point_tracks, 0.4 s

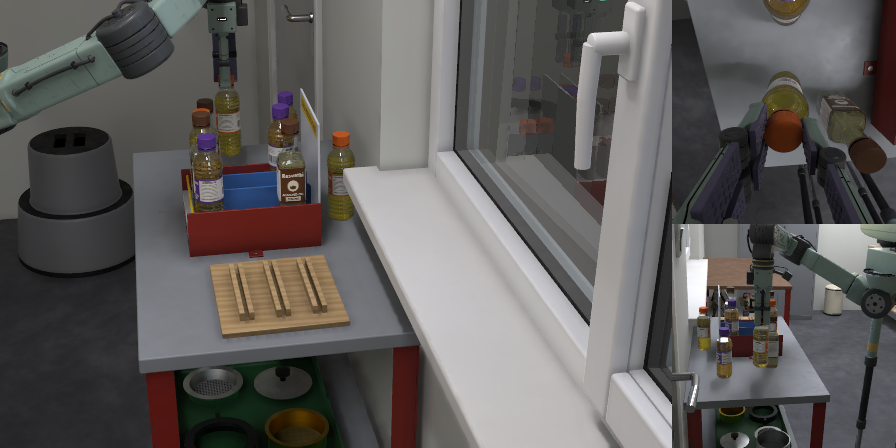R -212 -284 2020, 0 90 44, 8 43 -90, 28. Base. Camera 816, 0 -90 -43
0: (221.4, 12.6, 1.968)
1: (224.4, 70.7, 2.042)
2: (224.2, 78.4, 1.999)
base: (0.000, 0.000, 0.000)

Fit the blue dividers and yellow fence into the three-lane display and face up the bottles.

0: (236.0, -6.6, 1.859)
1: (237.1, 56.5, 1.928)
2: (240.3, 62.5, 1.894)
